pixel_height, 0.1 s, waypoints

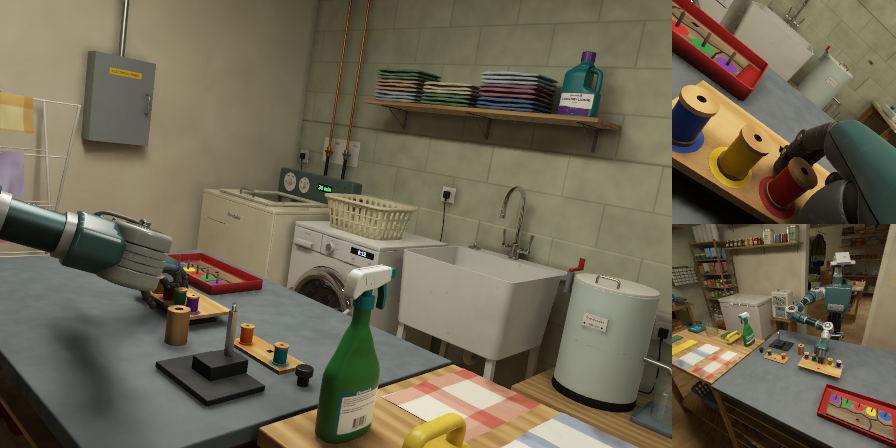R -337 418 1278, 24 94 25, 66 -34 67, 52, tips 15 13 124, 24 80 125, 7 80 126, -10 40 66, -21 40 59. Base. Camera 454, 2 15 99, 99 -15 0

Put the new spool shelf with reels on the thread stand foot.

R164296036499501501482t500511500i500489500m500488500r500500499l500500500 B500500500
